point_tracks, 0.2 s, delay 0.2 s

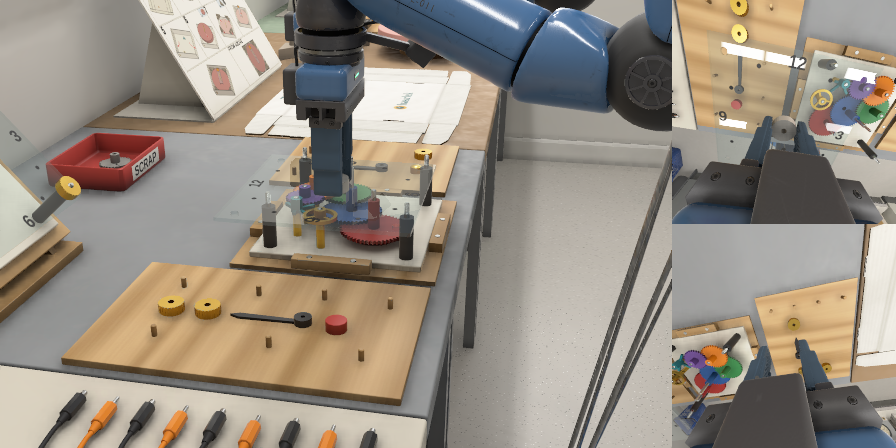R -20 -179 1193, 2 92 40, 23 -39 89, 42. L -3 -49 884, 1 92 40, 22 -39 89, 33. Base. Camera 440, -1 -91 -40
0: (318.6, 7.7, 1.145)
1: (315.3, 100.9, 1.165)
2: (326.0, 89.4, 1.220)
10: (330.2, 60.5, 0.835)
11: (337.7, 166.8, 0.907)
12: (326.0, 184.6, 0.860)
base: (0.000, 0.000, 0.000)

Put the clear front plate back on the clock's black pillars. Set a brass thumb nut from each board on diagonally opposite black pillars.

0: (321.5, 48.9, 1.188)
1: (318.2, 138.0, 1.209)
2: (328.5, 125.1, 1.264)
10: (343.0, 39.5, 0.922)
11: (346.2, 142.1, 0.980)
12: (342.5, 147.8, 0.963)
